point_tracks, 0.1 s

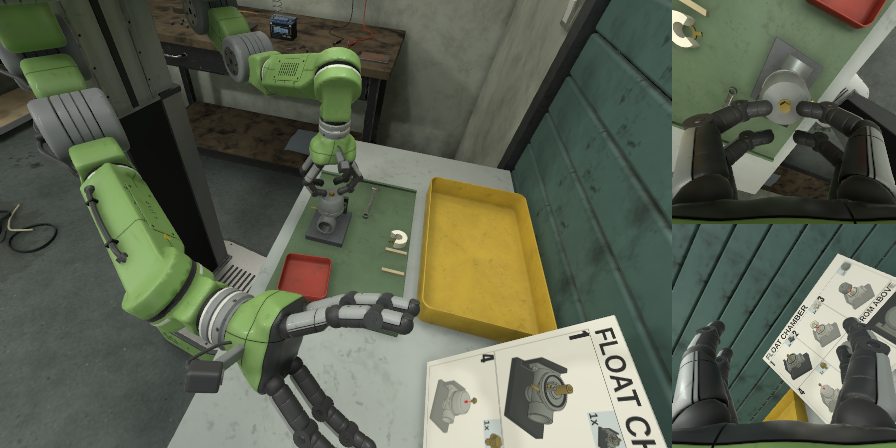R 37 145 278, 90 28 -34, -23 96 18, 126, tips 18 -74 147, 18 74 147, -18 74 147, -18 -74 147. L -13 -76 727, -6 69 72, -97 12 -20, 22, tips 18 19 131, 18 -19 131, -18 -18 131, -18 18 131. Base. Camera 591, 7 -69 -72
0: (263.9, 334.1, 0.319)
1: (399.4, 313.3, 0.265)
2: (356.4, 458.2, 0.291)
3: (0.018, -0.074, 0.147)
4: (0.018, 0.074, 0.147)
5: (-0.018, 0.074, 0.147)
6: (-0.018, -0.074, 0.147)
10: (332.3, 143.8, 0.640)
11: (320.1, 190.5, 0.722)
12: (338.2, 188.6, 0.731)
13: (0.018, 0.019, 0.131)
14: (0.018, -0.019, 0.131)
15: (-0.018, -0.018, 0.131)
16: (-0.018, 0.018, 0.131)
base: (0.000, 0.000, 0.000)

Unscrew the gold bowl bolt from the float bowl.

0: (263.9, 334.2, 0.319)
1: (399.5, 313.4, 0.265)
2: (356.5, 458.3, 0.291)
10: (332.0, 143.9, 0.641)
11: (321.8, 190.3, 0.724)
12: (336.0, 188.7, 0.731)
13: (0.018, 0.014, 0.131)
14: (0.018, -0.014, 0.131)
15: (-0.018, -0.013, 0.131)
16: (-0.018, 0.013, 0.131)
